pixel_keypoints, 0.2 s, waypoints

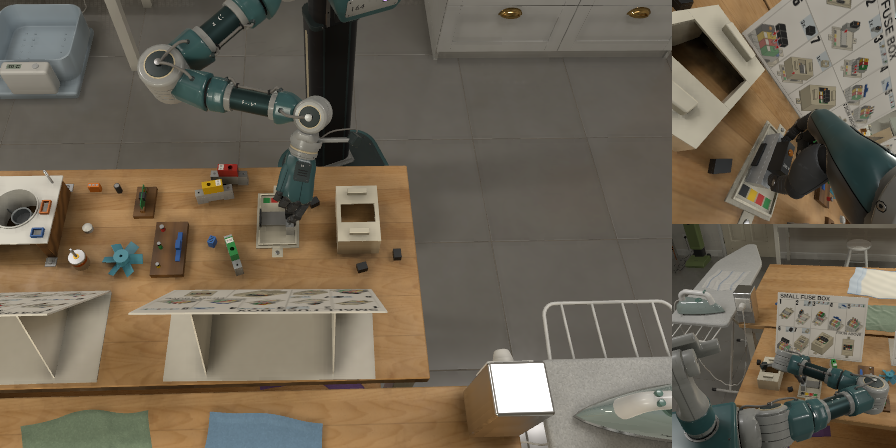R -99 -37 1296, -36 46 81, 3 87 -49, 31, tips 13 14 124, 15 76 125, 6 45 63, -10 43 56, -22 42 51. Base. Camera 1172, 2 -49 -87

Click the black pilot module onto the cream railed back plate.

R470422484452447489451485483t501491500i500513500m500498507r500498504l500498503 B500500500
